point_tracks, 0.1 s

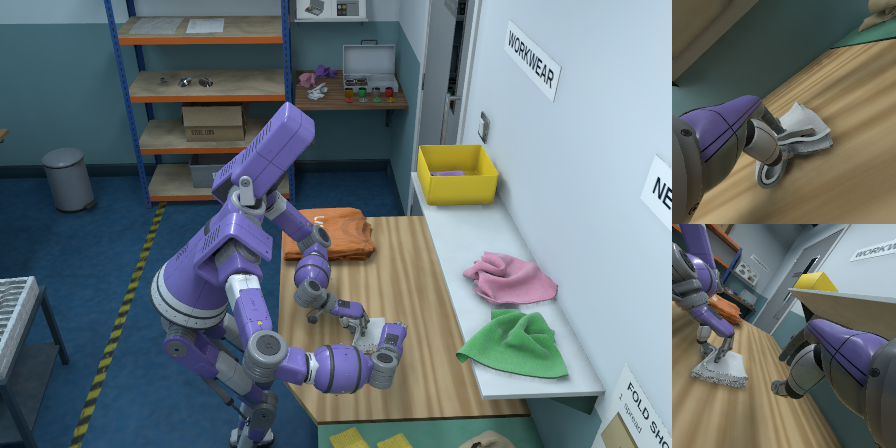R 155 333 1654, 17 37 91, 25 -91 33, 34, tips 15 23 124, 21 71 125, 4 71 125, -13 71 122. L 74 346 1881, 31 78 54, -95 27 16, 3, tips 15 -37 124, 21 -55 127, 1 -53 126, -12 -49 122. Base. Camera 2141, 1 -83 -56
0: (386.6, 332.8, 1.544)
1: (388.3, 350.9, 1.645)
2: (392.4, 332.2, 1.663)
3: (0.015, 0.023, 0.124)
4: (0.021, 0.071, 0.125)
5: (0.004, 0.071, 0.125)
6: (-0.013, 0.071, 0.122)
10: (347.0, 304.7, 1.816)
11: (354.8, 332.2, 1.883)
12: (361.7, 330.4, 1.879)
13: (0.015, -0.037, 0.124)
14: (0.021, -0.055, 0.127)
15: (0.001, -0.053, 0.126)
16: (-0.012, -0.049, 0.122)
base: (0.000, 0.000, 0.000)

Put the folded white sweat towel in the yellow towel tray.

0: (386.7, 332.7, 1.544)
1: (388.4, 351.0, 1.645)
2: (392.5, 332.1, 1.663)
3: (0.015, 0.022, 0.124)
4: (0.021, 0.072, 0.125)
5: (0.005, 0.072, 0.125)
6: (-0.012, 0.071, 0.122)
10: (346.6, 301.3, 1.810)
11: (356.4, 328.5, 1.876)
12: (362.4, 326.8, 1.872)
13: (0.021, -0.078, 0.101)
14: (0.019, -0.027, 0.112)
15: (0.005, -0.040, 0.118)
16: (-0.012, -0.047, 0.121)
